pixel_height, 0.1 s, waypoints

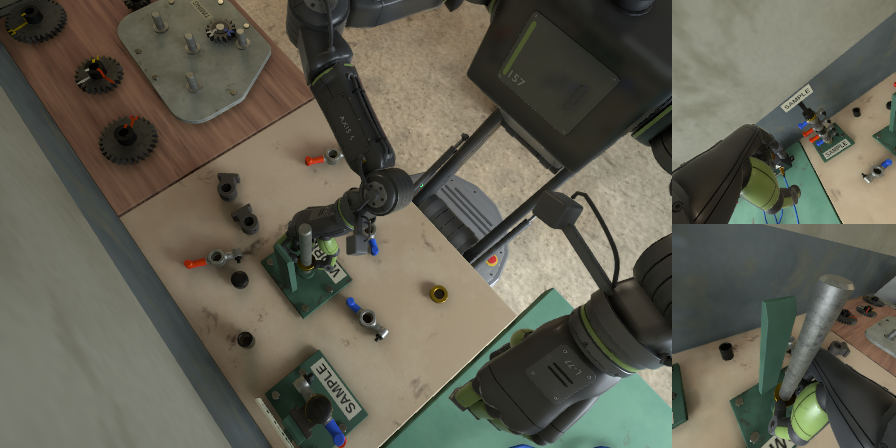R -15 729 214, -9 91 -41, -96 4 29, 16, tips 18 25 107, 18 67 108, 6 45 63, -10 43 56, -22 42 51. L 179 465 16, 0 100 0, 78 0 62, 27, tips 15 -18 124, 15 -76 125, 6 -44 75, -10 -40 67, -21 -39 59. Camera 796, 5 93 37, 100 -6 0

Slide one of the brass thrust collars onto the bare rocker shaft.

R305269028500500500485t499506497i500492496m500500500r500500500l501499501 L480376332500500500501t500500500i500500500m500500500r500499499l500500500
